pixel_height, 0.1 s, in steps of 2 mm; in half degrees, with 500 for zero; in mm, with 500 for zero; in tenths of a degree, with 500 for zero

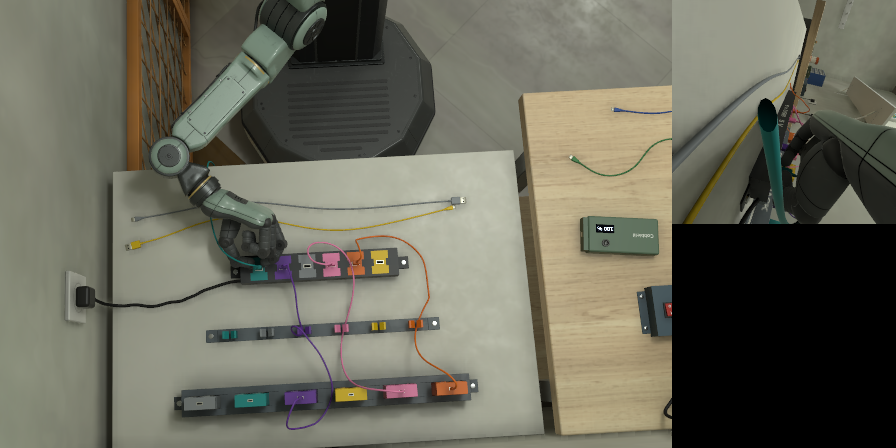R -141 1379 193, 14 41 -90, 99 -10 11, 1, tips 20 41 129, 24 69 133, 8 54 76, -13 52 68. Base. Camera 2269, 0 98 20, 100 0 0

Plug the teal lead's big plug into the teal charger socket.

R257268443499500509499t505520488i505479486m500500500r500500500 B500500500
